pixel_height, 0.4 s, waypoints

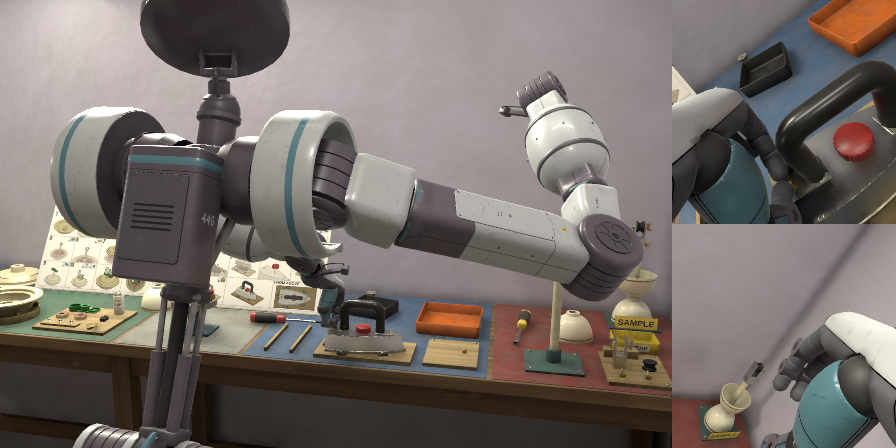R 560 191 1661, 28 93 25, 67 -38 64, 46, tips 22 25 153, 34 91 155, 9 91 154. L -11 615 1730, 1 100 -1, -33 -1 -94, 0, tips 26 -45 133, 28 -67 135, 9 -54 89. Base. Camera 677, 0 20 98, 100 0 0

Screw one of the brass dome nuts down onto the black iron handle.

R573165484500500500499t500500500i500500499m500500500 L331326060501434502501t498504500i499498501m499499503 B500500500
